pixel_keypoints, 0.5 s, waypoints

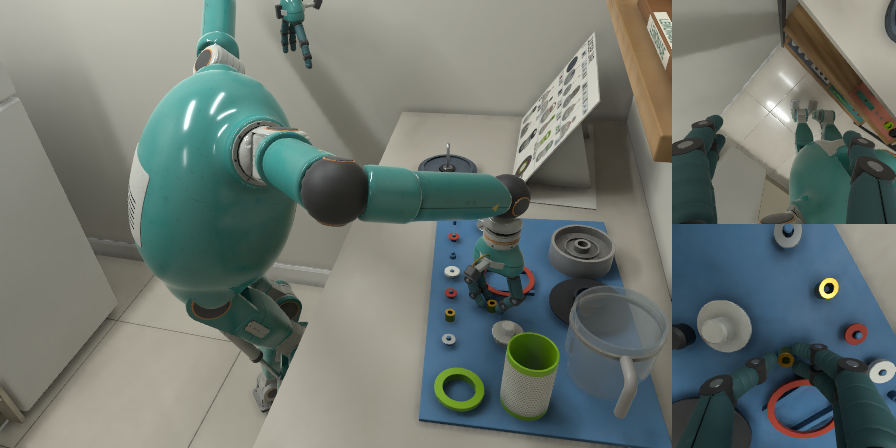R 290 144 989, 9 80 60, -67 -40 63, 15, tips 0 -16 145, 12 17 146, -12 16 146. L -100 -451 1424, 10 79 60, 40 52 -75, 126, tips 0 75 145, 12 -74 147, -12 -74 147. Base. Camera 767, -9 -79 -60

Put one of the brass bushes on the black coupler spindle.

R661540500660619505650611495t500506499i500496500m500495500 B500500500
